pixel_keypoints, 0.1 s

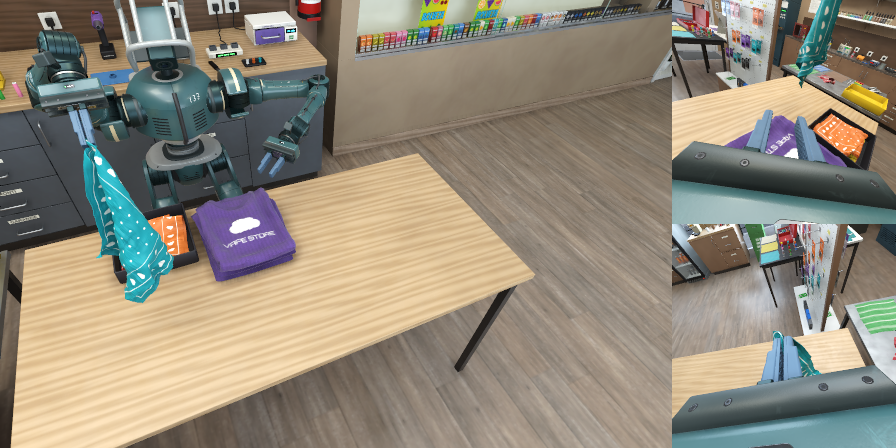R -496 -166 810, 34 94 -10, -89 28 -35, 3. L -220 -169 1291, -43 78 -46, -90 -34 26, 32. Base. Camera 1102, 6 -69 -72

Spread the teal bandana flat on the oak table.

R236294500258373499248376501 L448381500 B502526500
